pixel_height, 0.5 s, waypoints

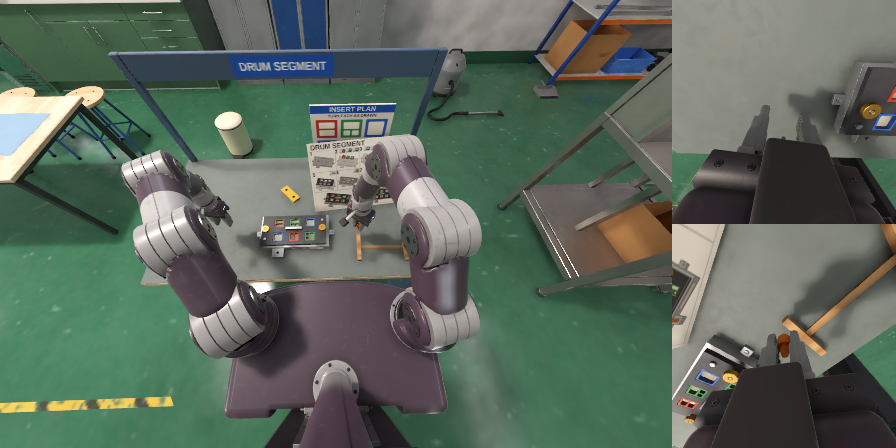R 92 793 431, 1 100 0, 80 -1 -60, 18. L -446 776 438, 0 100 0, 99 0 -13, 40. Base. Camera 882, 0 88 48, 100 0 0

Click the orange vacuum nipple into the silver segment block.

R310236089500456501482 L223221106 B500500500
